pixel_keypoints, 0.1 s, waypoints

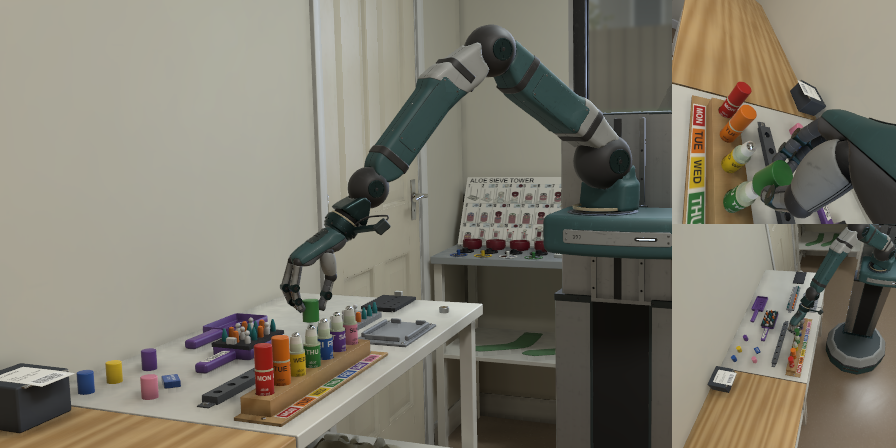R -46 142 1623, -2 99 10, -93 1 -37, 24, tips 15 27 124, 22 66 126, 4 65 126. Base. Camera 487, -4 -99 -12

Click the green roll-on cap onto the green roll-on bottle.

R475531501481629499467631503t504532487i499478492m501490495
